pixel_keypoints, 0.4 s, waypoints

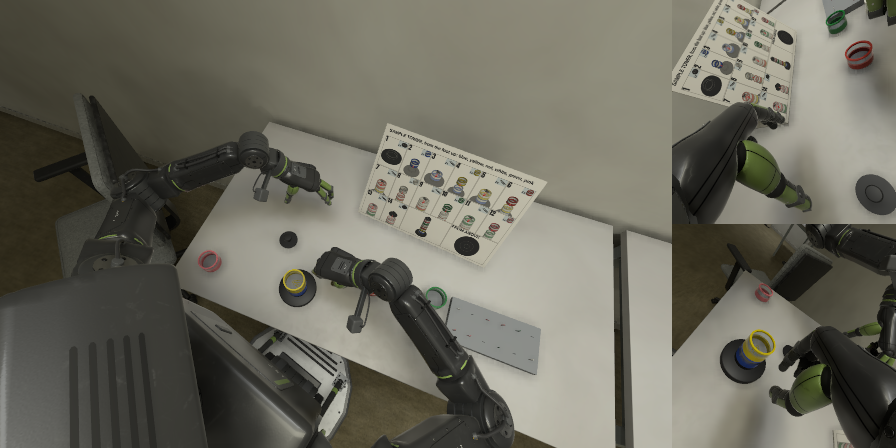R -21 137 744, -13 37 92, -87 -49 7, 11, tips 15 28 124, 16 66 125, 7 43 73, -10 40 65, -22 39 57. L -78 -67 838, 0 43 90, -100 2 -1, 96, tips 15 11 123, 24 -105 124, 7 -106 125, -9 -40 66, -22 -39 59. Base. Camera 877, 0 -44 -90

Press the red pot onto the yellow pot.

R559587502550605501544594506t500501500i500500500m500500501r500500501l500500502 L502484478481512484523517478t500501500i500499500m500499500r500500499l500500500 B500500500
